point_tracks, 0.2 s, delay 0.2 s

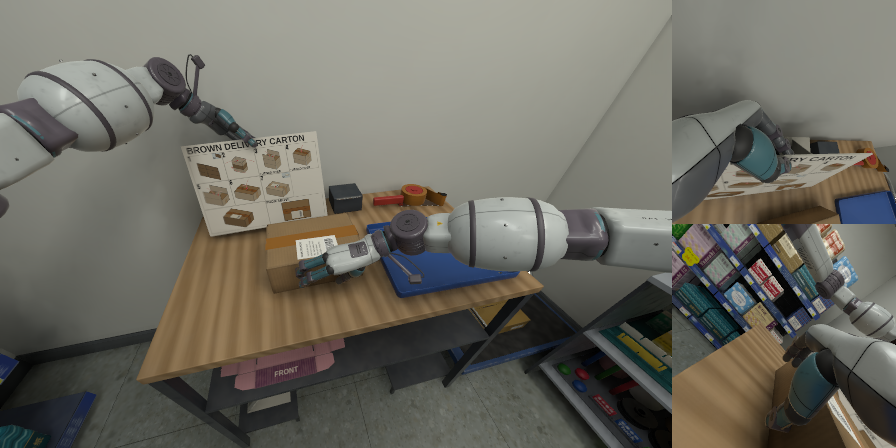R -34 146 586, -52 56 64, -82 -14 -55, 92, tips 21 2 153, 30 114 155, 6 114 154. L -270 -261 723, 80 54 26, 23 13 -97, 0, tips 20 -47 153, 31 -62 154, 6 -67 153. Base. Camera 537, 0 -79 -62
0: (347.7, 257.6, 0.509)
1: (339.5, 278.9, 0.617)
2: (302.8, 278.7, 0.555)
3: (0.021, 0.002, 0.153)
4: (0.030, 0.114, 0.155)
5: (0.006, 0.114, 0.154)
10: (216.5, 117.3, 0.692)
11: (250.8, 141.3, 0.713)
12: (251.7, 142.7, 0.733)
13: (0.020, -0.047, 0.153)
14: (0.031, -0.062, 0.154)
15: (0.006, -0.067, 0.153)
base: (0.000, 0.000, 0.000)

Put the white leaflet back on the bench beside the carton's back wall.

0: (347.8, 257.7, 0.509)
1: (339.5, 279.0, 0.617)
2: (302.8, 278.8, 0.555)
4: (0.030, 0.114, 0.154)
10: (208.3, 93.9, 0.649)
11: (245.1, 120.2, 0.670)
12: (246.1, 122.3, 0.689)
13: (0.027, -0.073, 0.142)
14: (0.029, -0.046, 0.146)
15: (0.006, -0.058, 0.149)
